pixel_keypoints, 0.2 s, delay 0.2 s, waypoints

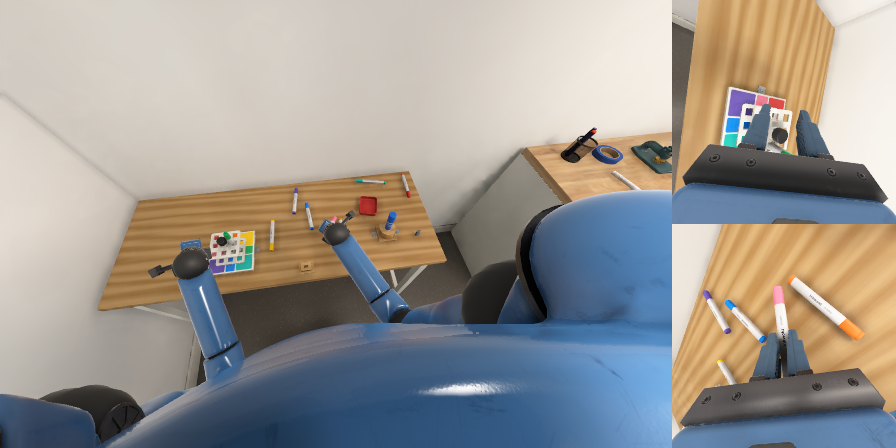R -27 24 911, -14 -4 99, 81 56 14, 15. L -469 90 743, -51 -5 86, -11 -99 -12, 38. Base. Camera 872, 0 -52 -86

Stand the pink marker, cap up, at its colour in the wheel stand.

R494500480489502485491509478 L360551496361526497375544515
